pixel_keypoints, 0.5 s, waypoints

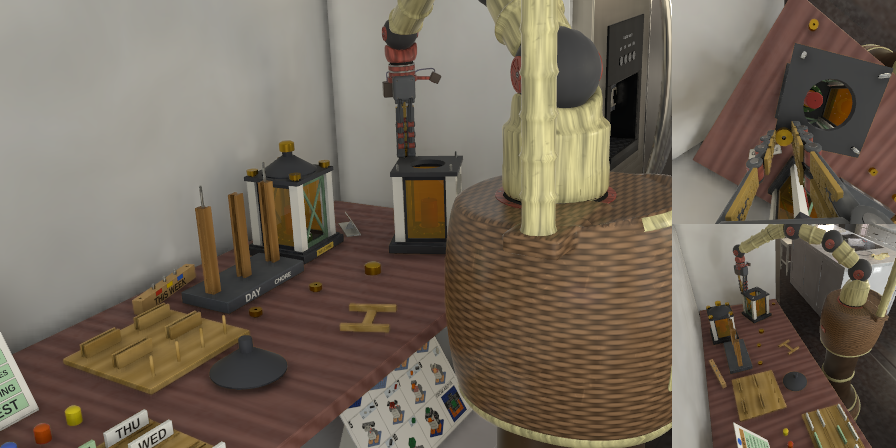R 170 -189 2051, 7 95 31, 4 31 -95, 25. Base. Camera 697, -7 -95 -31

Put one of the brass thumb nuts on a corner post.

R565313501572383494562387507 B500500500
